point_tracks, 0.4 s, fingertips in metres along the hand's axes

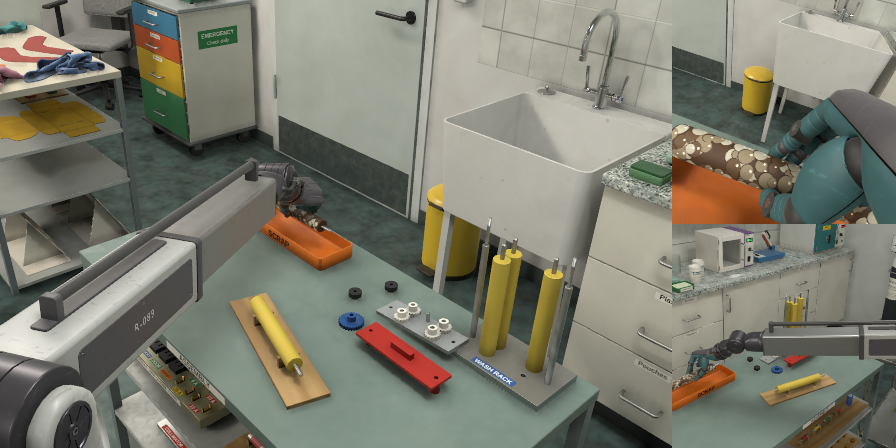R -96 -36 1583, -24 55 80, 74 -43 52, 24, tips 14 26 122, 24 64 123, 6 64 123, -7 29 64, -17 31 56. Base. Camera 818, 2 -87 -49
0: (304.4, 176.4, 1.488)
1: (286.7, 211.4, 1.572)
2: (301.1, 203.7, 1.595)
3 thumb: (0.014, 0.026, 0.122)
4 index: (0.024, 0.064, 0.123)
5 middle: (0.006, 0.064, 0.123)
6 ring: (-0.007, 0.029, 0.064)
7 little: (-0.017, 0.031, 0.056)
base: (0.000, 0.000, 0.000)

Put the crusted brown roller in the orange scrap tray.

0: (306.0, 185.1, 1.488)
1: (290.1, 218.5, 1.576)
2: (299.4, 213.3, 1.591)
3 thumb: (0.016, 0.047, 0.115)
4 index: (0.022, 0.052, 0.120)
5 middle: (0.005, 0.054, 0.119)
6 ring: (-0.008, 0.029, 0.063)
7 little: (-0.017, 0.031, 0.057)
